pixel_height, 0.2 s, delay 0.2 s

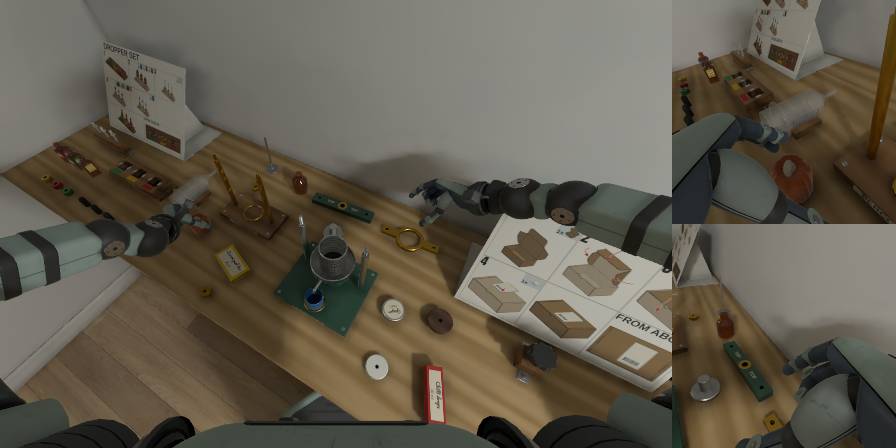R 185 492 400, -66 75 -8, -11 1 99, 47, tips 13 -1 104, 13 80 105, 5 36 62, -8 34 55. L -363 585 443, 38 79 48, 79 0 -62, 80, tips 13 7 104, 20 -85 106, 5 -85 105, -8 -34 55. Base. Head 0 54. Camera 694, 0 81 59, 100 0 0

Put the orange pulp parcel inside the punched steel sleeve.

R417207202500500500501t500499500i500500500m500501499r500500500 L183217083500492501499t500500500i500500500m500500500r500500500 B500500500 E500499
